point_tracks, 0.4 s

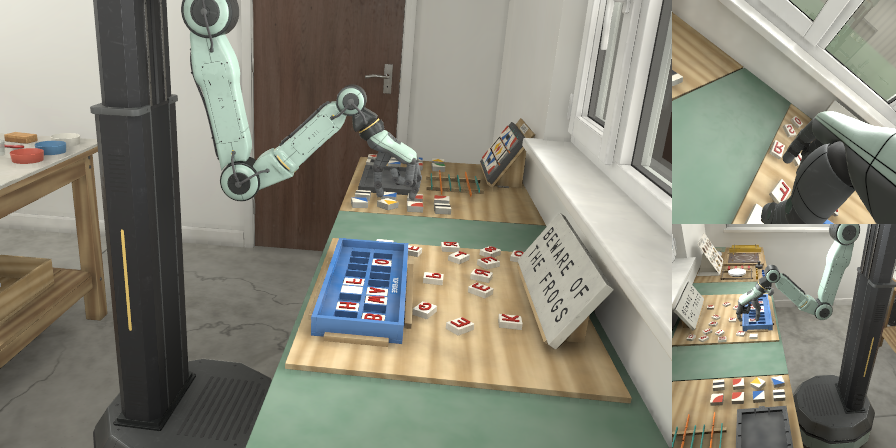R 155 -82 1635, -3 94 33, 99 8 -13, 40, tips 19 15 148, 19 97 150, 8 52 89, -14 49 79. Base. Camera 614, 3 -94 -33
0: (398.8, 144.9, 1.595)
1: (383.8, 190.1, 1.638)
2: (407.5, 191.9, 1.631)
3: (0.019, 0.015, 0.148)
4: (0.019, 0.097, 0.150)
5: (0.008, 0.052, 0.089)
6: (-0.014, 0.049, 0.079)
base: (0.000, 0.000, 0.000)

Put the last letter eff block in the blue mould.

0: (401.2, 154.4, 1.590)
1: (386.4, 199.4, 1.636)
2: (410.1, 201.5, 1.624)
base: (0.000, 0.000, 0.001)
